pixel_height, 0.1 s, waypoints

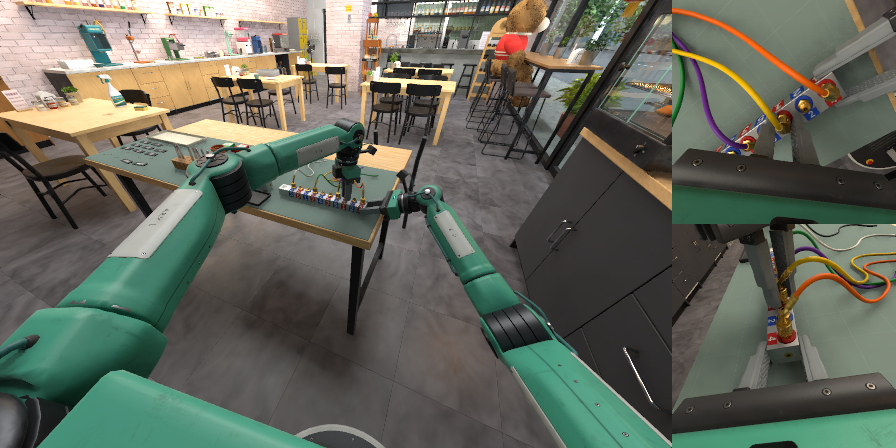R 99 448 624, -86 38 35, 38 0 92, 35. L 35 418 656, 0 100 0, 32 0 -95, 18. Camera 468, 0 64 77, 100 0 0

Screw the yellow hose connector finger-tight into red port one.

R364207020500500500490 L345194049500476500500
